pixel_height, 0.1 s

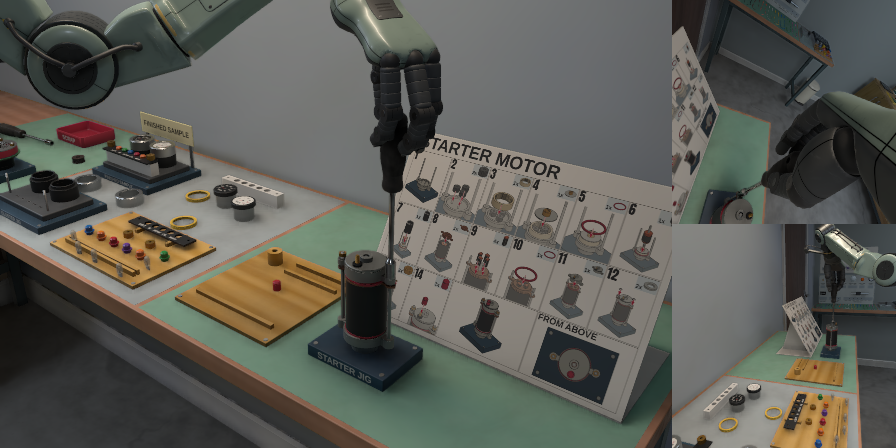R 72 249 789, 0 100 0, 50 0 -87, 29, tips 19 39 148, 27 85 151, 5 90 150, -16 63 143. Base. Camera 580, 0 42 91, 100 1 0

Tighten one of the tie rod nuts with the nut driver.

R398130331500500500498t498502501i501499499m500500500r500499500 B500500500
